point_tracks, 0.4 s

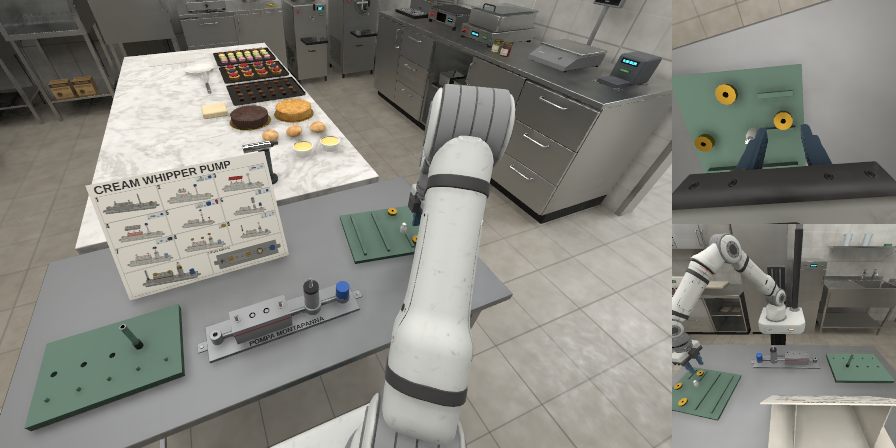R 240 12 927, -1 73 68, 21 67 -71, 42. Base. Camera 715, 0 -73 -68
0: (427.3, 193.9, 0.845)
1: (414.7, 219.9, 0.950)
2: (423.3, 234.7, 0.905)
base: (0.000, 0.000, 0.000)

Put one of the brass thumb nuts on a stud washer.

0: (426.2, 197.2, 0.854)
1: (414.2, 222.6, 0.958)
2: (422.7, 237.3, 0.914)
